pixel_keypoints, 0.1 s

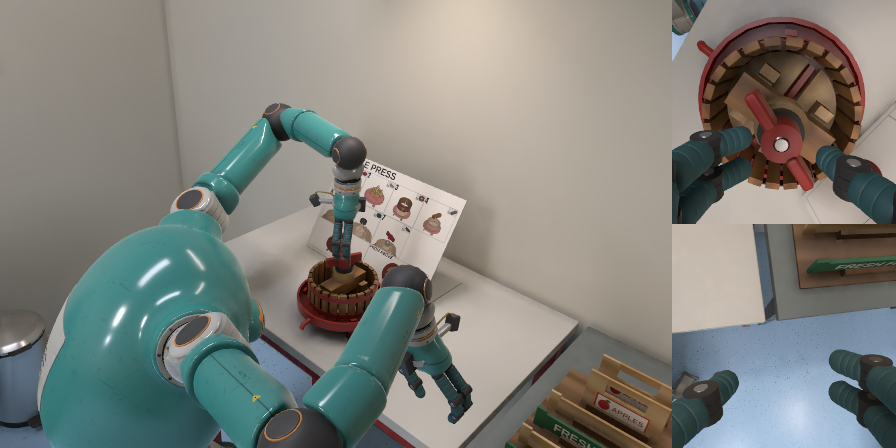R 167 289 939, 28 83 48, 65 20 -73, 59, tips 0 -39 145, 12 37 146, -12 38 146. L 20 54 1322, -4 87 49, 18 -48 86, 42, tips 0 30 145, 12 -29 146, -12 -29 147. Base. Camera 882, 4 -87 -49

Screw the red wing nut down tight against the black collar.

R585681500581745502620777498t500500500i500500500m500501500 L510465500503522501512545498t500500500i500501500m500501500 B500500500
